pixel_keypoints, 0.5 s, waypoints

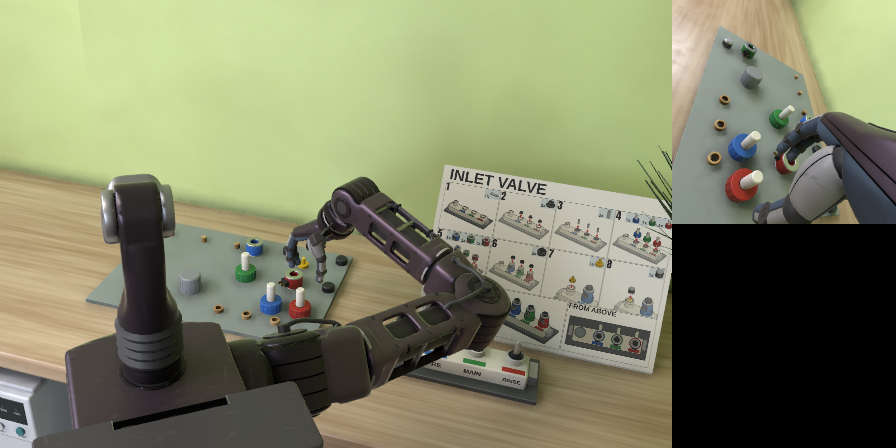R -52 80 1353, -5 86 50, -69 -40 61, 53, tips 13 7 105, 20 72 105, 6 72 105, -8 34 55, -18 33 50. Base. Camera 877, 5 -86 -51

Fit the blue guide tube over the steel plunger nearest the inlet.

R435489528449587526423559528t500499499i501500499m500501499r500500500l501500499 B500500500
